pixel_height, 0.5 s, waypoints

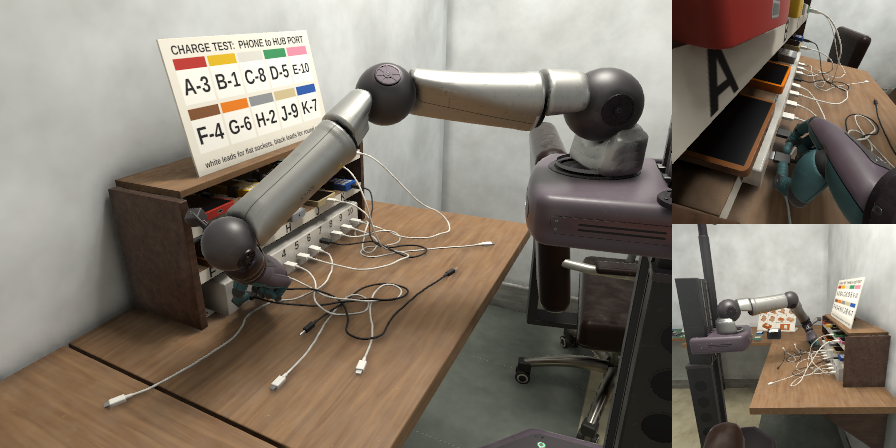R -179 456 795, -35 90 27, 60 0 80, 4, tips 18 33 106, 19 60 108, 7 45 64, -10 43 56, -22 42 51. Base. Camera 479, -2 37 93, 100 5 0

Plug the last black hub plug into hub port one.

R247297023500500500496t503522487i504479486m500500499r500501499l501500500 B500500500
